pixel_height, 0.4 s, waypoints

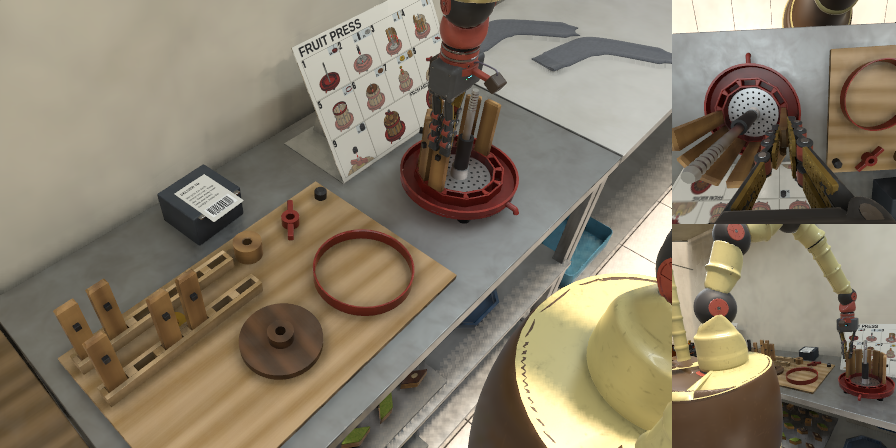R 212 716 899, 0 100 -1, -70 0 -71, 11. Base. Camera 884, 1 72 69, 100 -1 0

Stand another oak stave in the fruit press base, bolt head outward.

R443140168500499500513 B500500500
